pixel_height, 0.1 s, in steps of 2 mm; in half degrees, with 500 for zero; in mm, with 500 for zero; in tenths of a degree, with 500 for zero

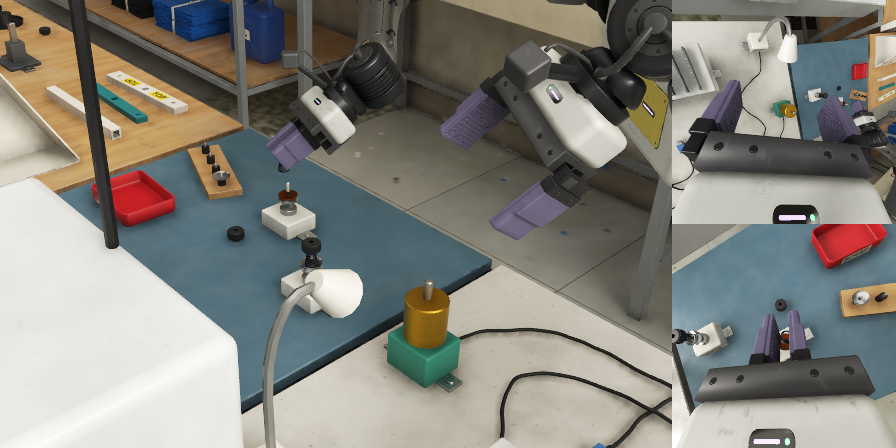R -72 567 1127, -76 58 -30, -37 0 93, 14. L 129 338 634, -68 73 4, -32 -34 89, 94. Base. Camera 1490, 1 52 85, 100 -1 0

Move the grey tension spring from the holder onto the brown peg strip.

R266141463500507500498 L486173576 B500500500
